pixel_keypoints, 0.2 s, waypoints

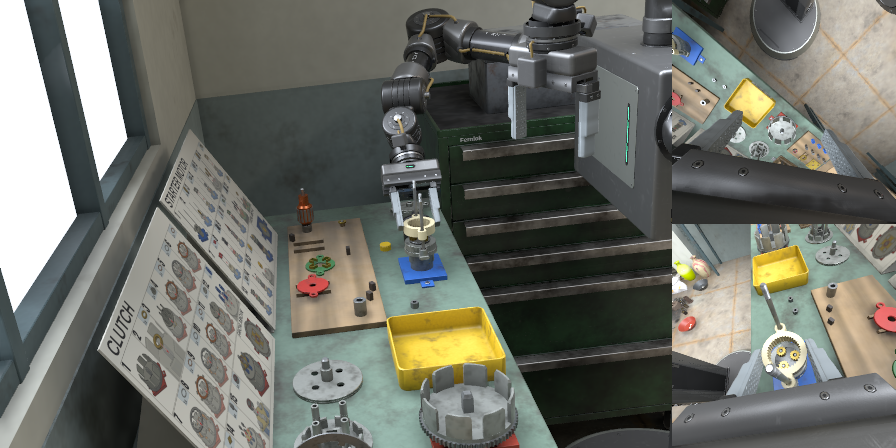R 155 -6 1495, 11 88 -46, -99 11 -2, 58. L 286 -115 1051, 10 92 39, 52 28 -80, 110. Base. Camera 1490, -10 -92 -39

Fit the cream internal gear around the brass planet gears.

R572424503599502503563508504 L713235500 B500500500
